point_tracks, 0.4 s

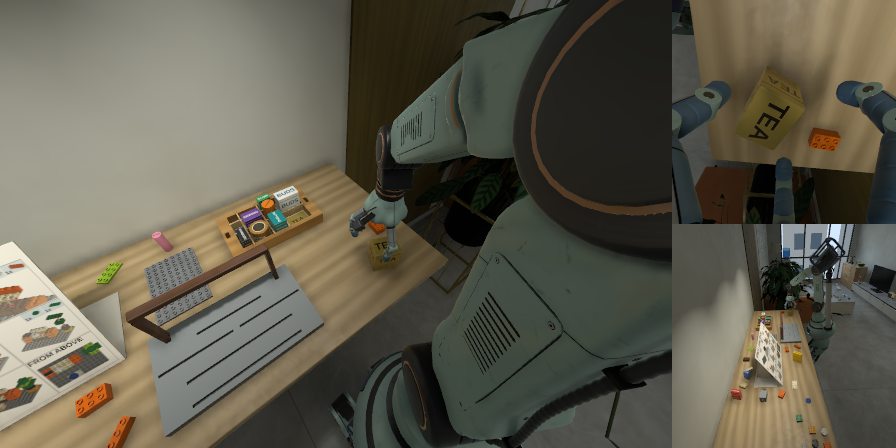R 106 34 599, -2 66 75, -24 -73 64, 98, tips 0 -57 147, 50 29 147, -49 29 147. Base. Head -36 49. Camera 1529, 0 -66 -75
0: (385.7, 201.9, 0.509)
1: (385.7, 255.9, 0.561)
2: (369.1, 219.7, 0.637)
3: (0.000, -0.057, 0.147)
4: (0.050, 0.029, 0.147)
5: (-0.049, 0.029, 0.147)
base: (0.000, 0.000, 0.000)
head: (-0.636, 0.850)

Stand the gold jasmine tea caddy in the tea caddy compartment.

0: (396.5, 205.0, 0.509)
1: (396.4, 258.7, 0.561)
2: (379.5, 222.1, 0.638)
3: (0.000, -0.058, 0.147)
5: (-0.050, 0.029, 0.147)
head: (-0.635, 0.850)
